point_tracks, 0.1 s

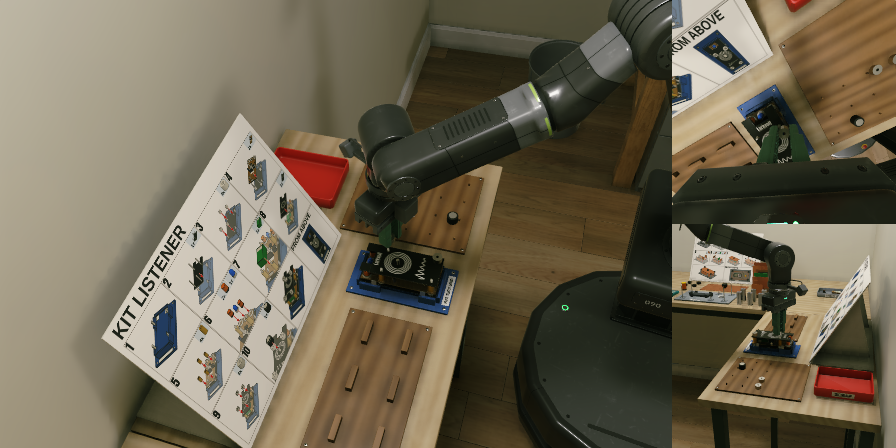R 89 18 1151, 8 62 78, 68 -60 41, 15. Camera 995, -8 -62 -78
0: (387.9, 185.8, 1.057)
1: (382.3, 240.4, 1.144)
2: (396.0, 227.5, 1.158)

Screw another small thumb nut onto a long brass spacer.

0: (384.0, 196.2, 1.045)
1: (383.2, 249.2, 1.132)
2: (387.5, 240.0, 1.143)
